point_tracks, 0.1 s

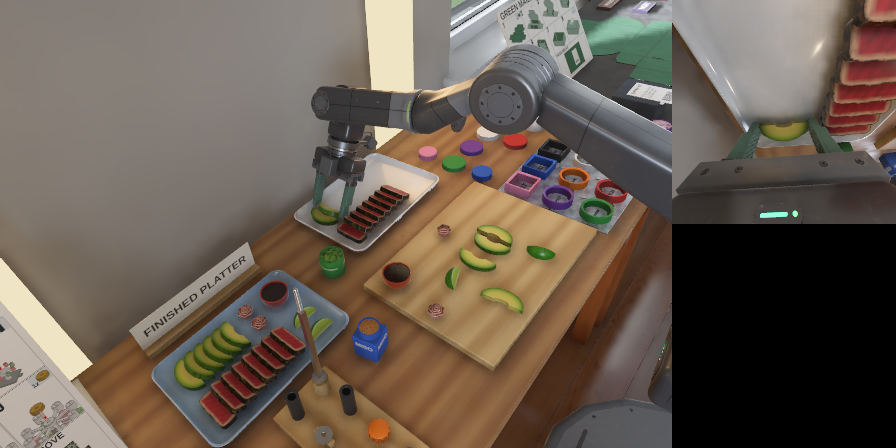R -13 -41 1050, -20 91 35, 74 37 -56, 68. Base. Camera 693, -12 -74 -67
0: (340.2, 152.4, 1.008)
1: (315.1, 197.7, 1.075)
2: (344.3, 211.7, 1.026)
base: (0.000, 0.000, 0.000)

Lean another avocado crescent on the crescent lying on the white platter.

0: (340.6, 153.1, 1.009)
1: (313.1, 197.1, 1.080)
2: (347.2, 213.6, 1.023)
